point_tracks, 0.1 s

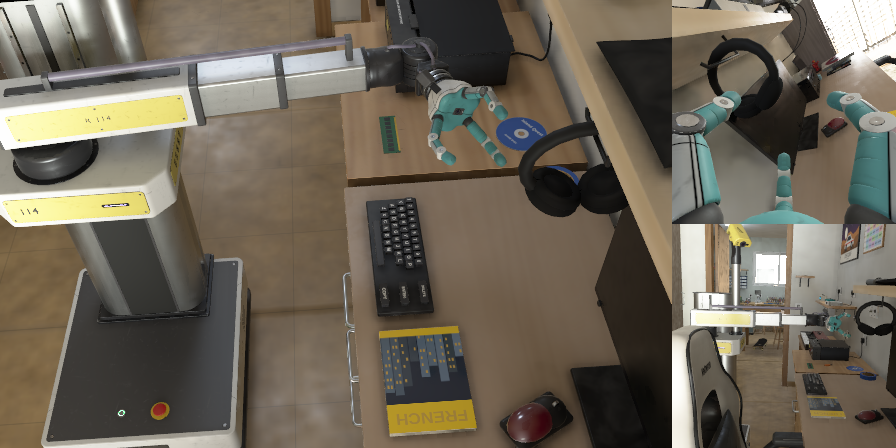R 244 -134 1238, 36 68 -63, -33 73 60, 107, tips 0 -62 147, 53 31 147, -53 31 147. Camera 1204, -5 -66 -75
0: (448.7, 100.2, 1.313)
1: (499.5, 110.9, 1.199)
2: (465.5, 171.8, 1.276)
3: (0.000, -0.062, 0.147)
4: (0.053, 0.031, 0.147)
5: (-0.053, 0.031, 0.147)

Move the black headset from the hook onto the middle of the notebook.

0: (450.9, 101.3, 1.311)
1: (502.1, 112.0, 1.197)
2: (467.7, 173.1, 1.274)
3: (0.000, -0.060, 0.147)
